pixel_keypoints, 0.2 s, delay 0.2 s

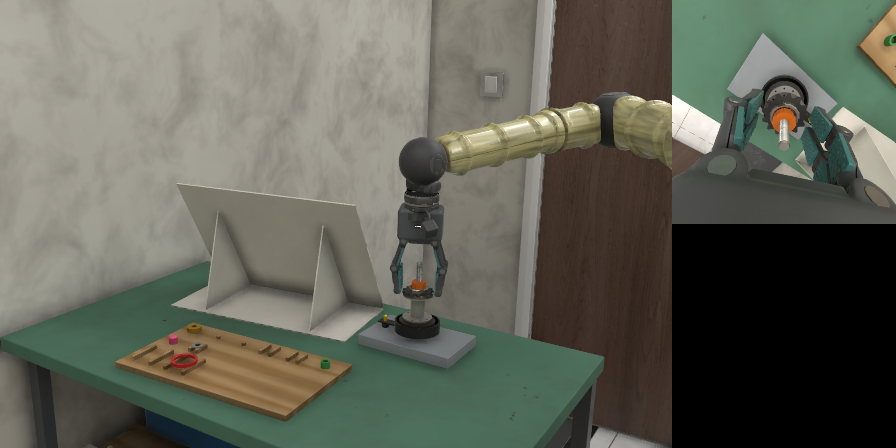R 155 110 1431, -1 96 27, -98 -6 18, 62. Base. Camera 614, 0 -96 -27

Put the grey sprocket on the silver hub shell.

R583488499603584498559579499 B500500500
